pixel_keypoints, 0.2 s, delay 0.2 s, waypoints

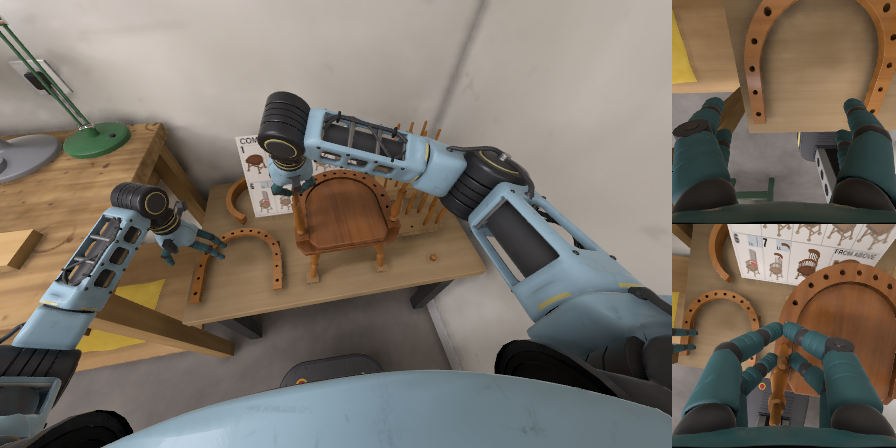R -102 -95 530, -14 18 97, 95 -26 19, 0, tips 19 -7 130, 19 6 130, -19 12 131, -19 -14 131. L -388 82 626, 0 58 81, 99 -11 8, 112, tips 19 66 131, 19 -66 131, -19 -66 131, -19 66 131. Base. Head -8 54. Camera 717, 0 -58 -81

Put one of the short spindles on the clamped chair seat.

R453404500447442496465435505t500486501i500515501m500509499r500494500 L336506500385538500337546500 B500500500 E502500
